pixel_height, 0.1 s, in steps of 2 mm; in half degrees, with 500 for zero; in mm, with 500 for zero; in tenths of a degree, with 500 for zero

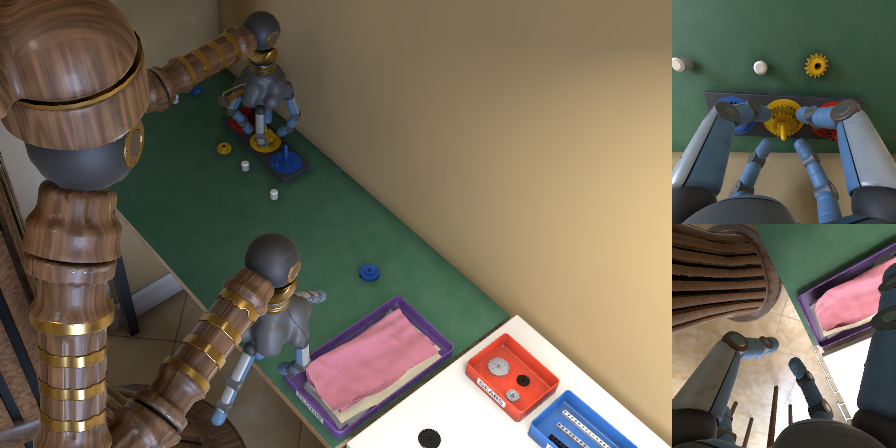R -73 1323 848, -3 100 4, 83 5 -55, 28, tips 0 -24 179, 146 0 157, 0 24 179, -146 0 158. L -126 1463 1575, 0 100 0, -100 0 8, 56, tips 0 37 178, 38 0 179, 0 -38 179, -37 0 179. Base. Camera 2297, 2 75 66, 100 -3 0

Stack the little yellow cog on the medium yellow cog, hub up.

R271358487500500500500t500500500i500500500m500500500r500500500 L263120429500500500499t500499500i499500500m500501500r500500500 B500500500
